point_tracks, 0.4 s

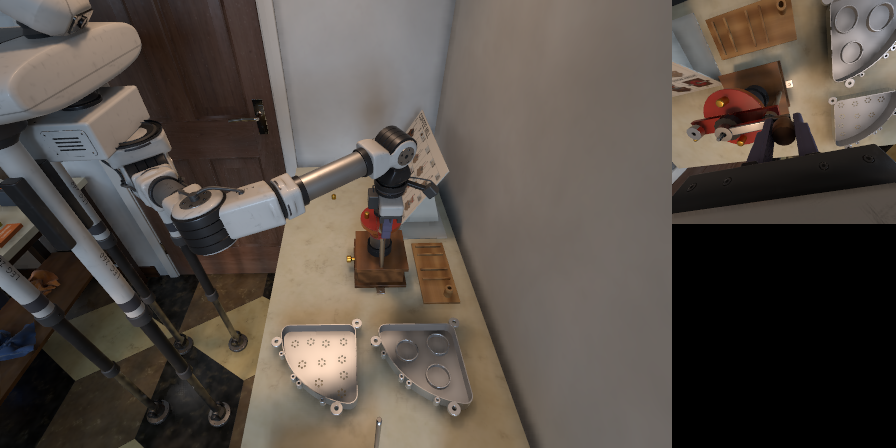R 118 9 781, 3 69 72, -1 72 -69, 26. Base. Camera 786, -5 -74 -67
0: (388.8, 188.4, 0.695)
1: (383.4, 220.0, 0.797)
2: (385.2, 234.2, 0.765)
base: (0.000, 0.000, 0.000)

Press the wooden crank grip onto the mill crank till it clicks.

0: (389.0, 188.1, 0.695)
1: (383.4, 218.1, 0.801)
2: (385.6, 235.7, 0.762)
